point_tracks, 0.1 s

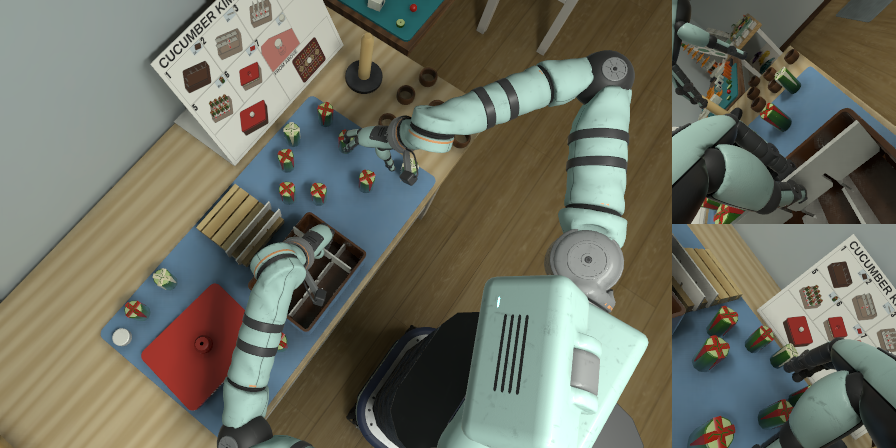R 66 -134 1037, -1 32 95, -89 -44 14, 81, tips 13 -10 103, 18 89 104, 3 90 105. L -27 49 1037, 4 27 96, -52 83 -21, 0, tips 12 -33 105, 18 -43 106, 4 -45 105. Base. Camera 1105, 1 -31 -95
0: (373.1, 126.3, 0.923)
1: (390.9, 166.5, 1.030)
2: (345.7, 145.4, 1.044)
3: (0.013, -0.010, 0.103)
4: (0.018, 0.089, 0.104)
5: (0.003, 0.090, 0.105)
10: (317.2, 232.2, 0.921)
11: (318.8, 251.5, 1.035)
12: (324.0, 243.1, 1.039)
13: (0.012, -0.033, 0.105)
14: (0.018, -0.043, 0.106)
15: (0.004, -0.045, 0.105)
base: (0.000, 0.000, 0.000)

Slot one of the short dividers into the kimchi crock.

0: (372.9, 126.2, 0.923)
1: (390.8, 166.5, 1.030)
2: (345.7, 145.4, 1.044)
10: (317.0, 232.3, 0.923)
11: (318.6, 251.6, 1.036)
12: (323.8, 243.2, 1.040)
13: (0.014, -0.042, 0.102)
14: (0.017, -0.037, 0.104)
15: (0.004, -0.042, 0.104)
